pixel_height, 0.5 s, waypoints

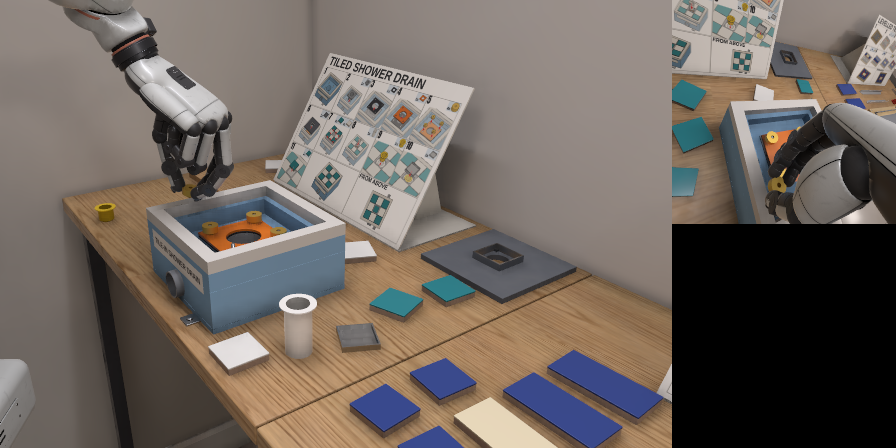R -220 346 921, -13 99 3, 97 13 -19, 14, tips 22 46 176, 34 81 178, 9 82 178, -14 61 80, -31 60 72. Base. Camera 492, 0 41 91, 100 -1 0

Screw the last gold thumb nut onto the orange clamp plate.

R198188144501429496486t501511497i499495498m500495498r500500500l501500500
